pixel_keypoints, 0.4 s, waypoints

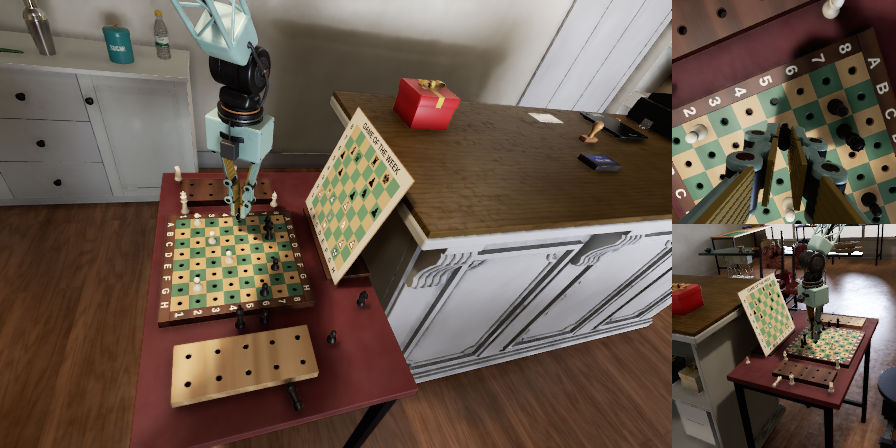R -240 -44 842, -19 74 65, 96 29 -5, 11. Base. Camera 662, 19 -74 -65

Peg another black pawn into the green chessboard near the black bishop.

R403435534399490531408493532
